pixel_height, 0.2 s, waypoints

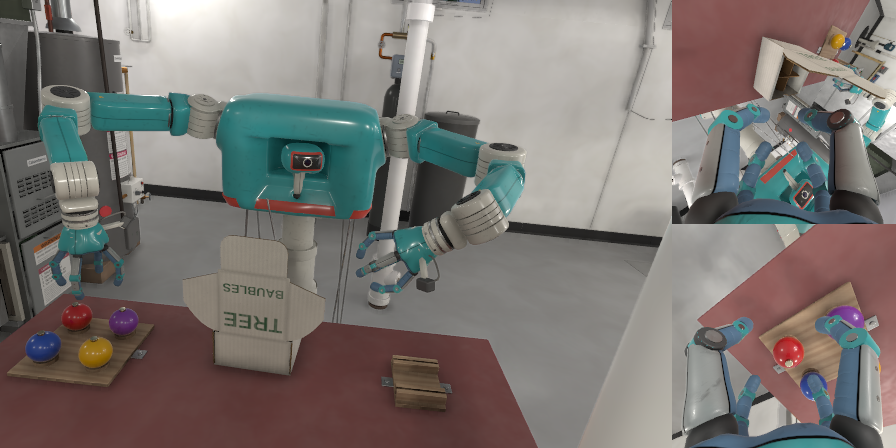R -463 460 756, -1 100 2, 16 2 -99, 88, tips 0 -51 123, 51 0 123, 0 51 123, -51 0 123. L 92 344 677, -72 64 26, -50 -23 -83, 46, tips 0 29 123, 29 0 123, 0 -30 123, -30 0 123. Base. Camera 564, 3 36 93, 100 -9 0

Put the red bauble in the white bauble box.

R089279104500500500500t500500500i500500500m500500500r500500500 L368272224510486504501t500500500i500500500m500500500r500500500 B500500500
